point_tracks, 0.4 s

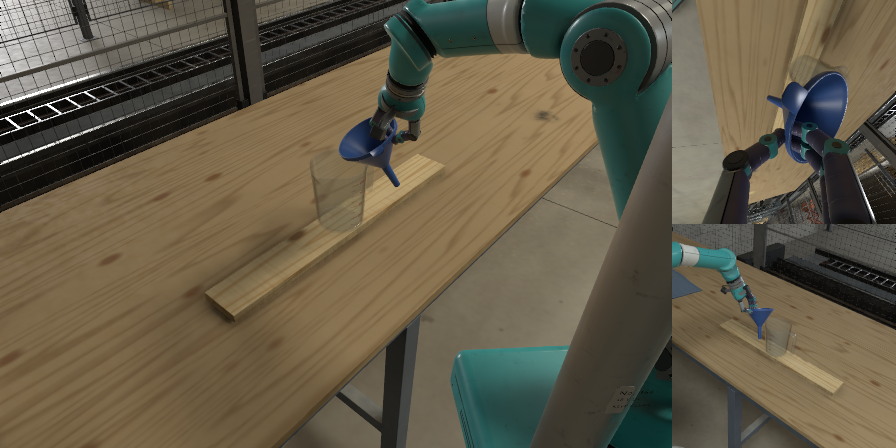R 98 -147 869, -4 44 90, -88 -45 18, 0, tips 0 -4 121, 10 8 122, -10 8 123. Camera 709, -2 -79 -61
0: (403.7, 88.7, 0.762)
1: (398.0, 138.8, 0.868)
2: (387.4, 133.9, 0.871)
3: (0.000, -0.004, 0.121)
4: (0.010, 0.008, 0.122)
5: (-0.010, 0.008, 0.123)

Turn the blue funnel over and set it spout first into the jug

0: (397.2, 64.6, 0.801)
1: (371.7, 112.5, 0.904)
2: (364.3, 104.2, 0.906)
3: (0.000, 0.017, 0.108)
4: (0.010, -0.007, 0.114)
5: (-0.010, -0.010, 0.114)
